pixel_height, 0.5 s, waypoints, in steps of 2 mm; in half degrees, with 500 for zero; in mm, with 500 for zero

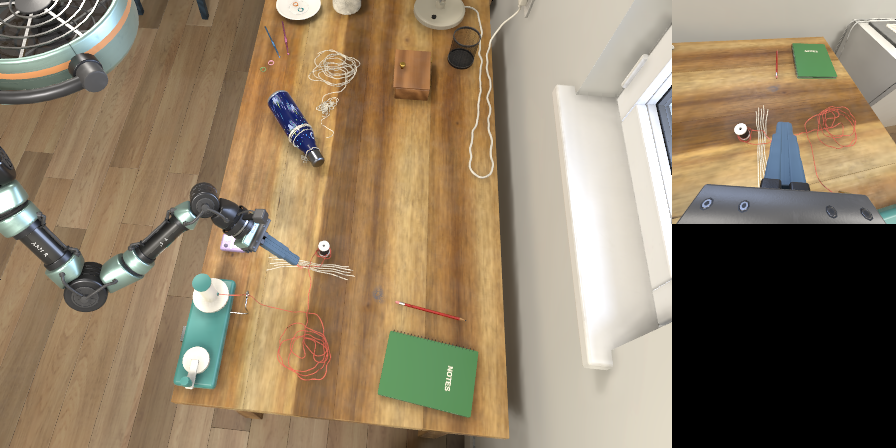R -107 1059 437, 69 67 -26, -35 1 -94, 0. Camera 1954, -1 90 44, 100 1 0

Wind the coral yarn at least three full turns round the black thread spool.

R281219440500500501501
